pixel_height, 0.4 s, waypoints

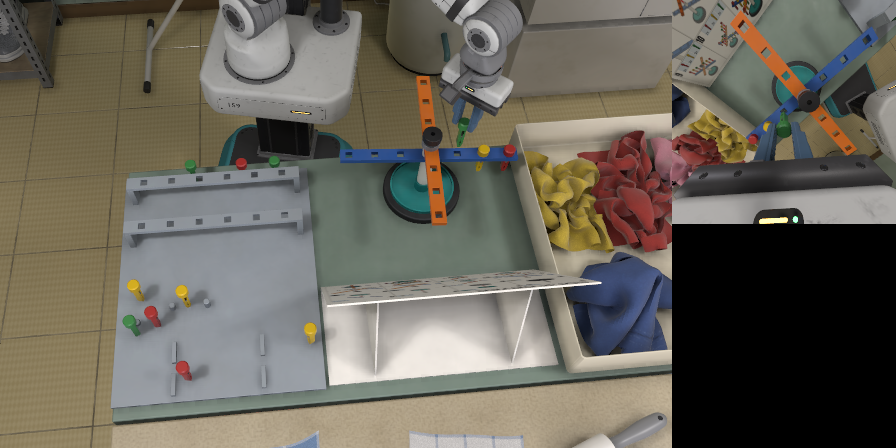R 241 966 776, -1 100 0, -81 -1 59, 21. Camera 1208, 1 87 50, 100 -1 0

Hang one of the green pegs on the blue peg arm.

R464125221499502500479
